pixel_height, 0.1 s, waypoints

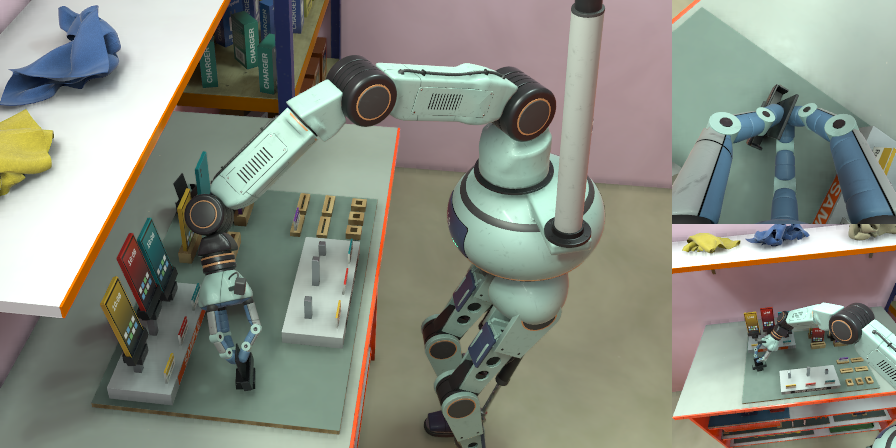R -174 1155 1045, 20 70 -69, -98 20 -8, 0, tips 0 -8 146, 5 5 144, -5 4 145. Base. Camera 1231, 0 63 77, 100 0 0

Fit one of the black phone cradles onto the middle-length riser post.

R236353082500500500539t500529480i468480469m532480467 B500500500
